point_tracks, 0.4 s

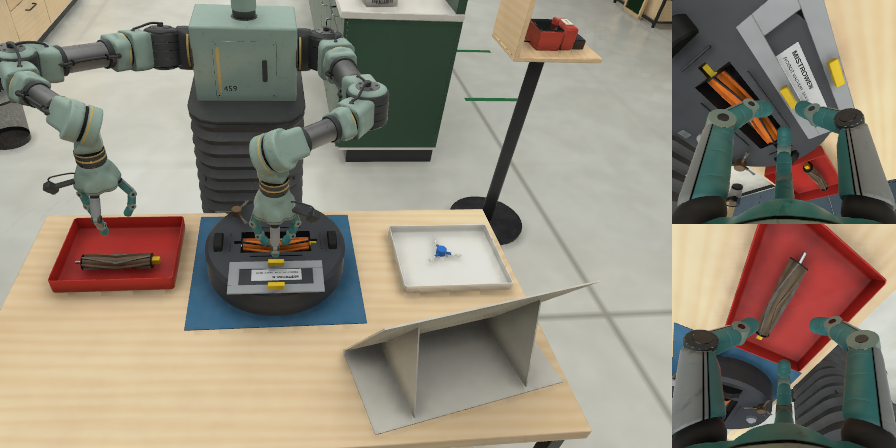R -509 -16 1159, -6 76 65, -10 -65 75, 66, tips 0 -41 147, 35 20 147, -35 20 147. L -133 44 1136, -6 76 65, 9 65 -75, 31, tips 0 23 146, 20 -12 146, -20 -12 147. Base. Camera 1720, 6 -76 -65
0: (94.6, 171.8, 1.081)
1: (102.9, 228.5, 1.127)
2: (111.8, 203.9, 1.191)
3: (0.000, -0.041, 0.147)
4: (0.035, 0.020, 0.147)
5: (-0.035, 0.020, 0.147)
10: (273.6, 199.8, 1.058)
11: (274.5, 250.9, 1.117)
12: (274.5, 235.1, 1.155)
13: (0.000, 0.023, 0.146)
14: (0.020, -0.012, 0.146)
15: (-0.020, -0.012, 0.147)
base: (0.000, 0.000, 0.000)

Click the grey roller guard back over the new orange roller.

0: (94.9, 171.7, 1.081)
1: (102.9, 228.5, 1.127)
2: (112.0, 203.8, 1.191)
4: (0.036, 0.020, 0.147)
5: (-0.035, 0.021, 0.147)
10: (274.3, 212.1, 1.076)
11: (275.1, 261.8, 1.135)
12: (275.0, 245.6, 1.174)
13: (0.000, 0.024, 0.146)
14: (0.021, -0.012, 0.146)
15: (-0.021, -0.012, 0.146)
